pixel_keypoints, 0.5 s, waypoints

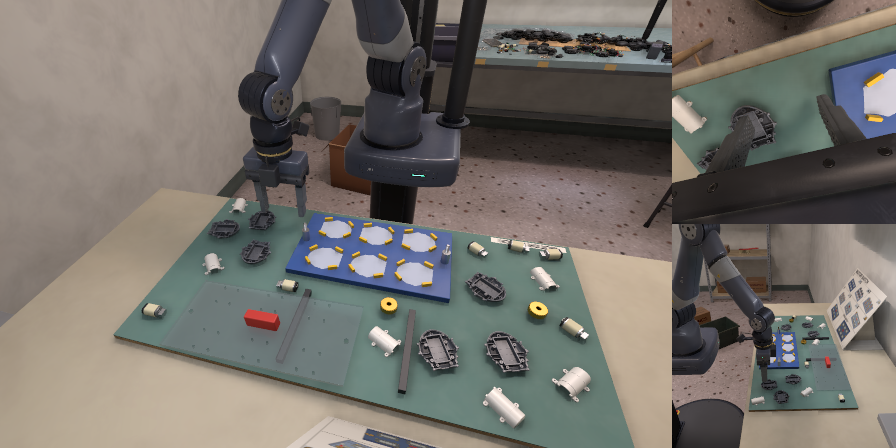R -107 -34 725, 3 78 63, 97 13 -21, 70. Base. Camera 476, -3 -77 -63

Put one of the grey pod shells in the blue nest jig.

R415397497403473493447479499 B500500500
